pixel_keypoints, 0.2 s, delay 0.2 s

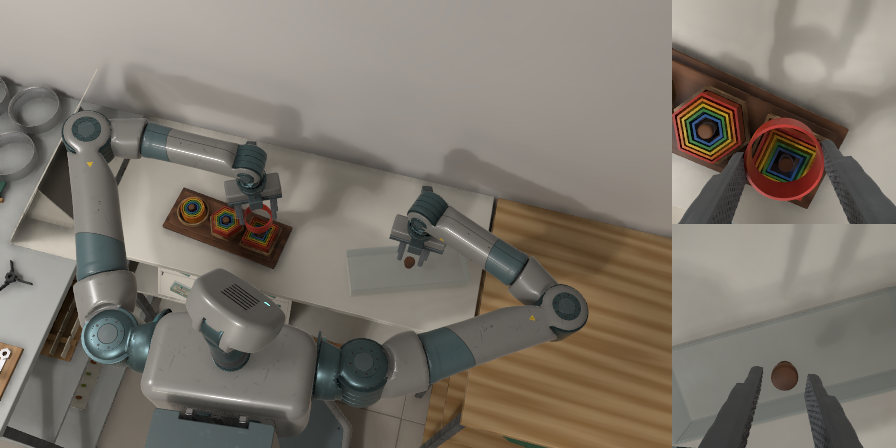R 188 84 1669, -4 43 90, 95 29 -10, 41. L -200 -21 1696, -3 43 90, 98 -18 12, 71. Base. Camera 1633, 4 -43 -90

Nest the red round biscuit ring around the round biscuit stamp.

R581519500562543500585554500 L372437508394467507362475507 B500500500
